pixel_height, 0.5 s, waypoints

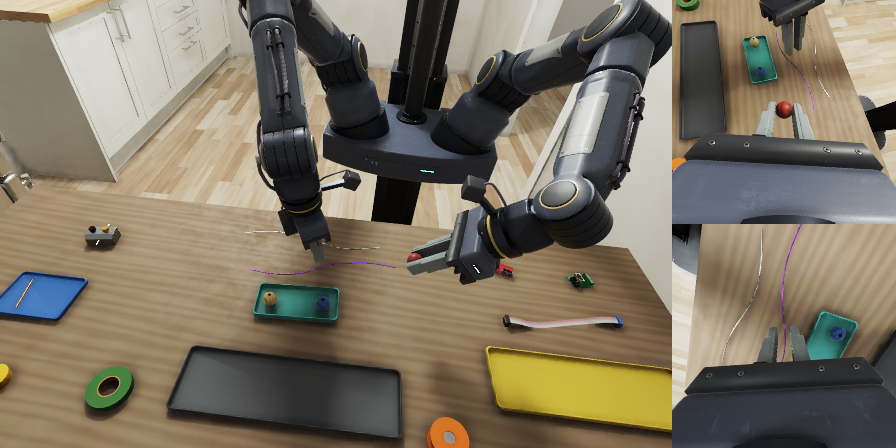R -17 511 476, 18 98 6, 33 0 -95, 18. L 149 439 393, -66 71 26, 37 0 93, 23. Camera 570, 3 68 73, 100 -4 0

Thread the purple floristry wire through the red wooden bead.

R316254045 L417259131500500500477
